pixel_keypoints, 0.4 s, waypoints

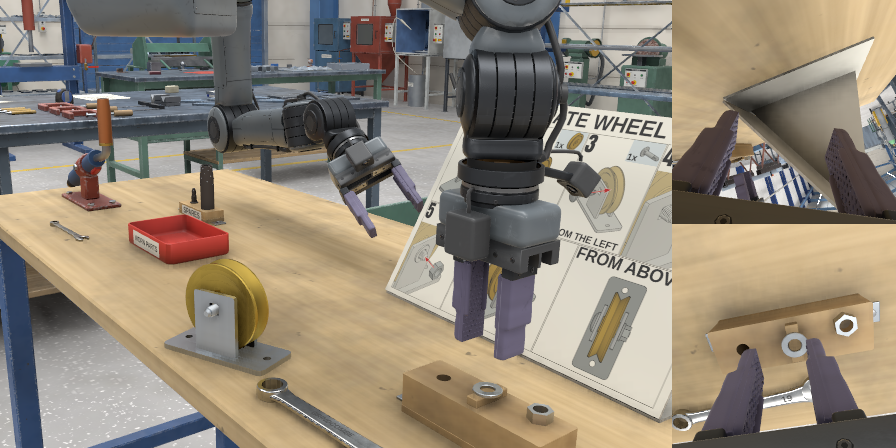R 134 96 652, -1 96 27, 59 22 -77, 36. L 86 -15 1113, 46 74 -49, 87 -48 10, 70. Base. Camera 355, 1 -97 -25

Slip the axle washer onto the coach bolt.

R662476484630662484678695483 L518400500 B500500500
